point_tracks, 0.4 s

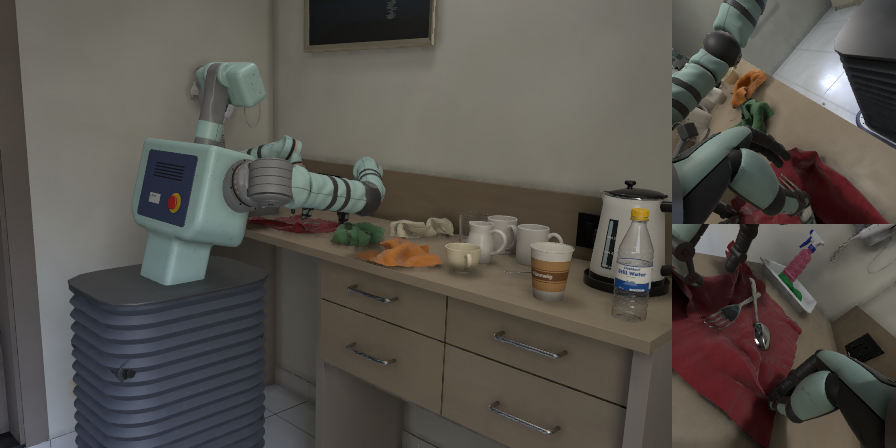R 24 -5 2053, -4 97 22, -59 -20 78, 0, tips 13 34 104, 18 41 105, 4 37 105. L -115 -34 1973, -12 94 32, -66 -32 68, 42, tips 13 -13 105, 18 -67 106, 3 -68 105. Base. Camera 1259, 2 -98 -20
0: (343.8, 184.4, 2.026)
1: (344.3, 222.0, 2.045)
2: (340.6, 220.7, 2.061)
3: (0.013, 0.034, 0.104)
4: (0.018, 0.041, 0.105)
5: (0.004, 0.037, 0.105)
10: (301.9, 174.4, 1.935)
11: (291.6, 208.9, 1.994)
12: (303.9, 215.0, 1.952)
13: (0.013, -0.013, 0.105)
14: (0.018, -0.067, 0.106)
15: (0.003, -0.068, 0.105)
base: (0.000, 0.000, 0.000)

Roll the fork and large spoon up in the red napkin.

0: (343.8, 184.4, 2.026)
1: (344.3, 221.9, 2.045)
2: (340.5, 220.7, 2.061)
3: (0.016, 0.059, 0.091)
4: (0.016, 0.023, 0.096)
5: (0.004, 0.029, 0.100)
10: (304.0, 180.2, 1.931)
11: (295.6, 213.8, 1.998)
12: (305.3, 220.9, 1.947)
13: (0.013, -0.011, 0.105)
14: (0.018, -0.067, 0.105)
